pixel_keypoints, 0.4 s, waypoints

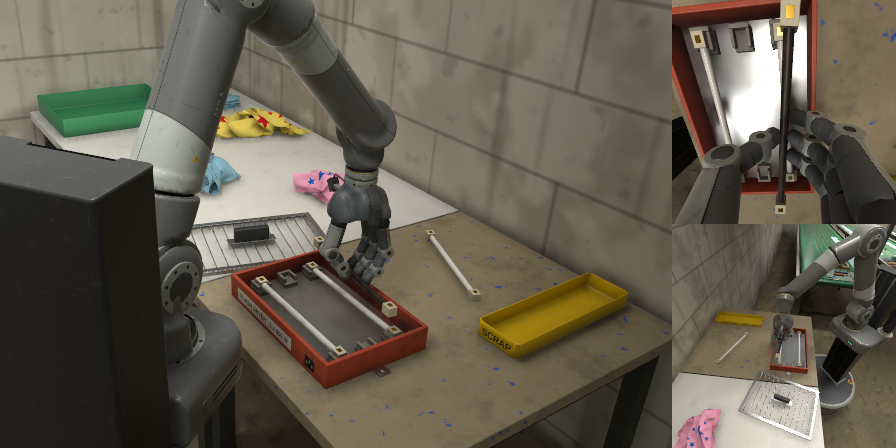R 31 83 1310, -7 90 43, 88 -14 45, 6, tips 0 -15 175, 30 14 178, 0 14 178, -30 14 178. Base. Camera 751, 5 -90 -44

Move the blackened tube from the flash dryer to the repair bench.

R580469555567551556577551550t500522489i500486494m500486494r500489496 B500500500
